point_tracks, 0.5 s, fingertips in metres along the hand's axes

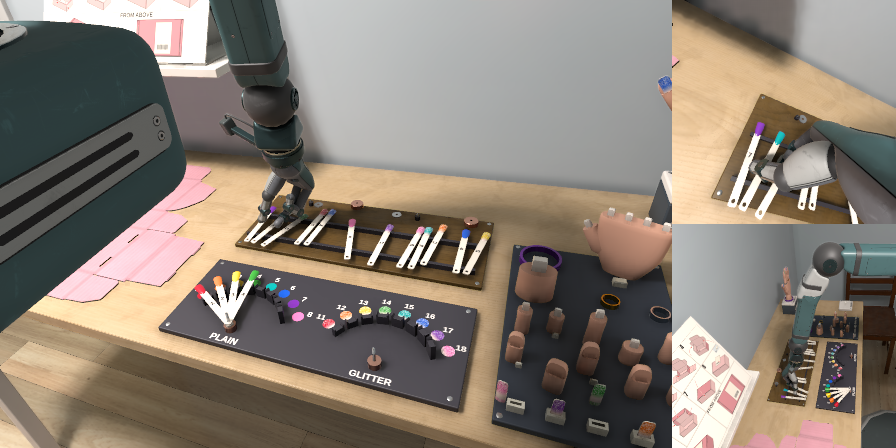R -96 1 807, -30 91 29, 61 -5 79, 0, tips 48 33 121, 20 44 119, 5 40 64. Base. Camera 1273, -9 -82 -56
0: (298.9, 158.3, 0.773)
1: (276.1, 223.6, 0.799)
2: (284.1, 223.0, 0.815)
3 thumb: (0.048, 0.033, 0.121)
4 index: (0.020, 0.044, 0.119)
5 middle: (0.005, 0.040, 0.064)
base: (0.000, 0.000, 0.000)

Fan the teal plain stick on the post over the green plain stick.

0: (295.8, 159.4, 0.782)
1: (270.6, 224.9, 0.793)
2: (278.6, 225.6, 0.809)
4 index: (0.020, 0.044, 0.120)
